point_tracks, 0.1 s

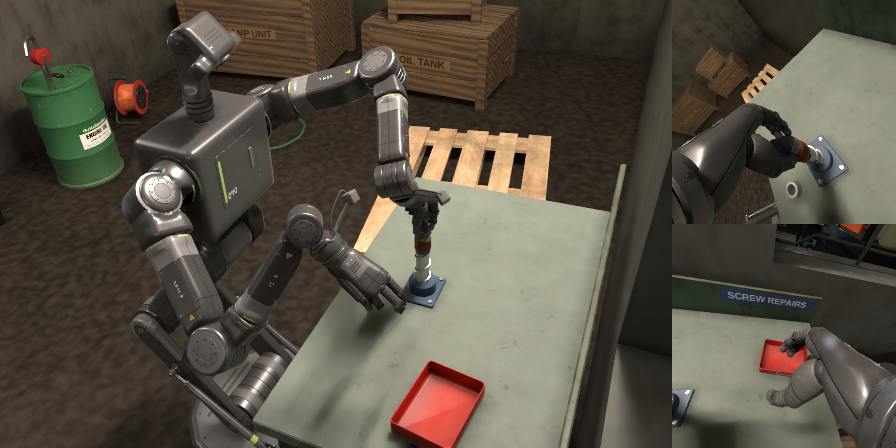R 95 139 1201, 37 55 75, 69 39 -62, 65, tips 15 7 124, 23 87 126, 6 87 125, -10 40 66, -21 39 60. L 205 13 1431, 8 80 59, -54 54 -65, 28, tips 15 -25 125, 24 -69 125, 7 -68 125, -10 -43 55, -22 -42 51. Base. Camera 1072, -8 -80 -59
0: (363.0, 263.3, 1.110)
1: (367.9, 283.9, 1.227)
2: (399.8, 303.7, 1.174)
3: (0.015, 0.007, 0.124)
4: (0.023, 0.087, 0.126)
5: (0.006, 0.087, 0.125)
6: (-0.010, 0.040, 0.066)
7: (-0.021, 0.039, 0.060)
10: (422.5, 185.5, 1.360)
11: (417.8, 234.1, 1.415)
12: (427.0, 222.9, 1.446)
13: (0.015, -0.025, 0.125)
14: (0.024, -0.069, 0.125)
15: (0.007, -0.068, 0.125)
16: (-0.010, -0.043, 0.055)
17: (-0.022, -0.042, 0.051)
base: (0.000, 0.000, 0.000)

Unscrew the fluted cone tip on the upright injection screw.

0: (363.0, 263.3, 1.110)
1: (367.8, 283.9, 1.227)
2: (399.8, 303.8, 1.174)
3: (0.015, 0.006, 0.124)
4: (0.024, 0.087, 0.126)
10: (422.1, 185.2, 1.360)
11: (418.6, 232.2, 1.420)
12: (425.5, 224.1, 1.442)
13: (0.015, -0.026, 0.125)
15: (0.007, -0.067, 0.125)
16: (-0.011, -0.043, 0.056)
